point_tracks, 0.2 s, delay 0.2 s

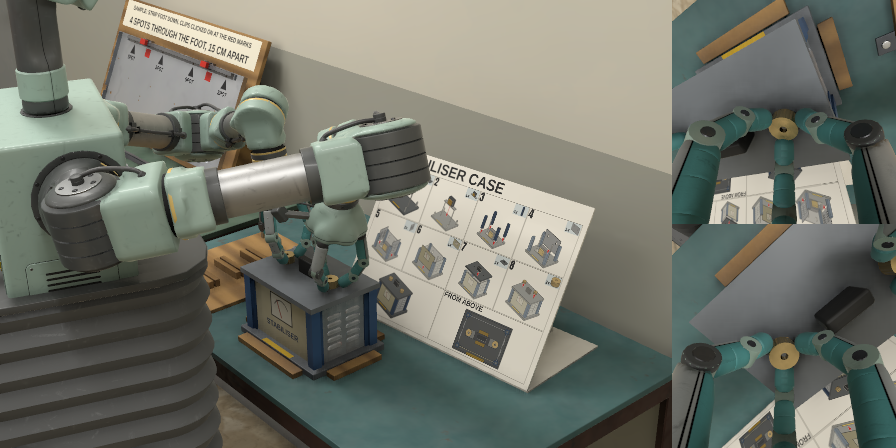R -9 86 1671, -10 83 56, 51 -44 74, 23, tips 0 -19 147, 17 10 147, -17 11 147. L -83 46 1759, 16 95 26, -64 -10 76, 22, tips 0 19 148, 17 -10 148, -16 -9 148. Base. Camera 909, -3 -91 -41
0: (336.9, 214.7, 1.605)
1: (322.4, 283.1, 1.655)
2: (336.3, 270.3, 1.688)
3: (0.000, -0.019, 0.147)
4: (0.017, 0.010, 0.147)
5: (-0.017, 0.011, 0.147)
10: (273.3, 182.0, 1.728)
11: (278.3, 248.8, 1.775)
12: (293.5, 251.7, 1.743)
13: (0.000, 0.019, 0.148)
14: (0.017, -0.010, 0.148)
15: (-0.016, -0.009, 0.148)
base: (0.000, 0.000, 0.000)

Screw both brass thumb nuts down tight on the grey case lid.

0: (337.4, 214.8, 1.605)
1: (321.7, 276.2, 1.671)
2: (337.9, 277.3, 1.673)
3: (0.000, -0.014, 0.144)
4: (0.009, 0.005, 0.142)
5: (-0.008, 0.004, 0.142)
10: (273.1, 182.8, 1.729)
11: (287.8, 248.6, 1.772)
12: (283.1, 253.4, 1.748)
13: (0.000, 0.013, 0.144)
14: (0.007, -0.004, 0.142)
15: (-0.006, -0.005, 0.143)
